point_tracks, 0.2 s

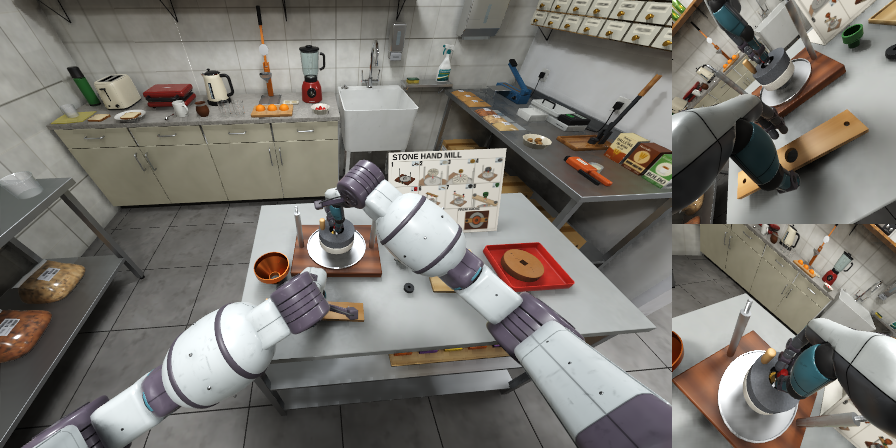R 2 0 789, 0 72 69, -28 -66 69, 7, tips 21 45 153, 34 72 154, 9 73 155. L -60 218 687, -8 72 69, -1 70 -72, 74, tips 21 -10 153, 33 -105 155, 9 -105 155. Base. Head 1 44. Camera 687, 0 -72 -69
0: (335.8, 192.1, 0.707)
1: (337.0, 226.0, 0.780)
2: (334.5, 220.2, 0.799)
3: (0.021, 0.045, 0.153)
4: (0.034, 0.072, 0.154)
5: (0.009, 0.073, 0.155)
10: (314.2, 278.0, 0.603)
11: (311.8, 319.6, 0.653)
12: (314.2, 287.5, 0.721)
13: (0.021, -0.010, 0.153)
14: (0.033, -0.105, 0.155)
15: (0.009, -0.105, 0.155)
base: (0.000, 0.000, 0.000)
head: (0.009, 0.767)

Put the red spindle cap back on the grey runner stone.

0: (335.9, 193.6, 0.710)
1: (336.6, 226.4, 0.786)
2: (334.8, 222.1, 0.800)
3: (0.022, 0.057, 0.150)
4: (0.033, 0.068, 0.153)
5: (0.008, 0.066, 0.152)
13: (0.022, -0.010, 0.153)
15: (0.010, -0.105, 0.155)
